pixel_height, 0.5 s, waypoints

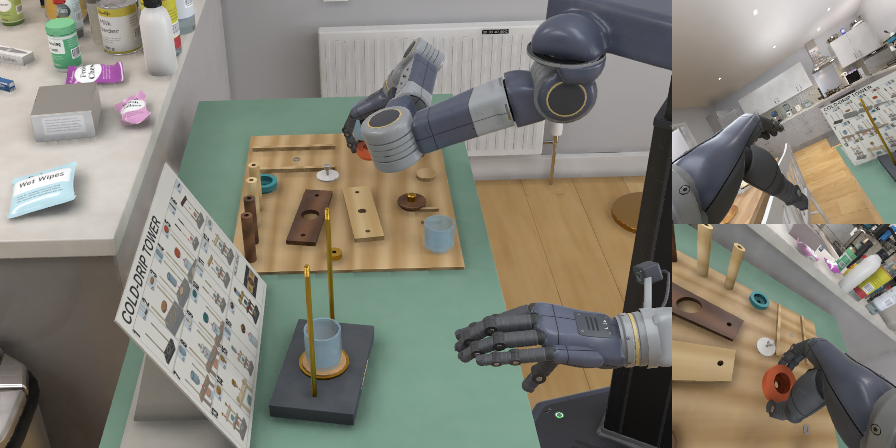R 39 938 1751, 0 100 0, -94 0 35, 51, tips 15 10 124, 24 76 125, 7 76 125, -9 41 57, -21 40 52. L 165 724 818, -71 69 12, 70 71 9, 96, tips 15 12 123, 21 -106 124, 4 -106 125, -13 -107 122, -28 -104 102. Base. Camera 1013, -2 54 84, 100 3 0

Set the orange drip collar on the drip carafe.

R357158100500500500486t501510500i500496499m500495499r499502499l500500500 L498360289 B500500500
